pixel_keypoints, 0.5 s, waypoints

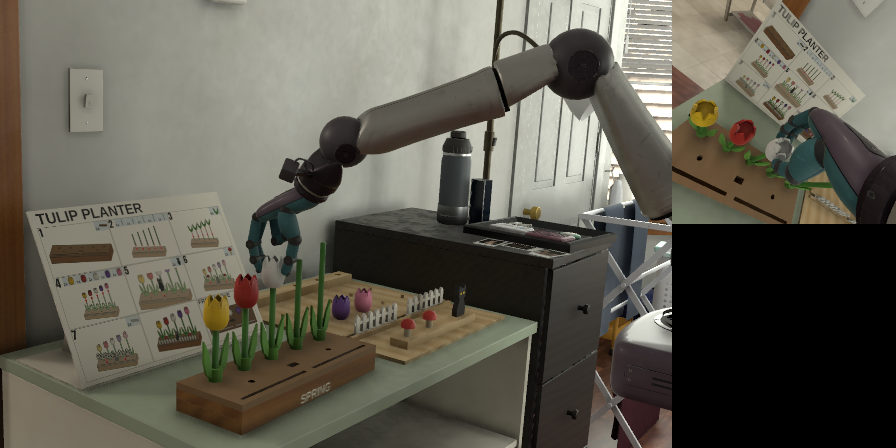R -99 67 1275, -5 98 18, -84 -14 53, 29, tips 14 24 124, 24 68 125, 6 68 124, -10 43 56, -22 42 51. Base. Camera 495, 5 -98 -17

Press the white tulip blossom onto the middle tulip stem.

R440449500453564498424556502t500494500i500506500m500506500r500500500l500500500 B500500500
